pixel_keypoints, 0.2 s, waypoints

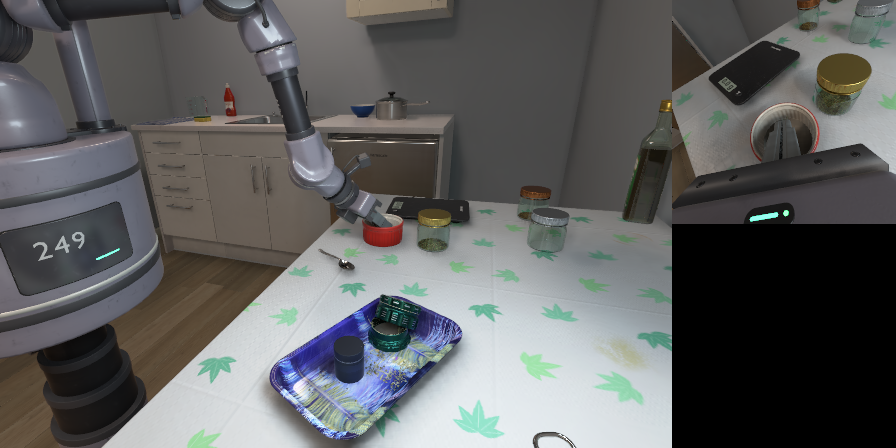R 117 4 871, 64 44 63, 57 28 -77, 1. Camera 361, -4 -93 -37

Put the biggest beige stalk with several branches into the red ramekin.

R517464500542497507552504493
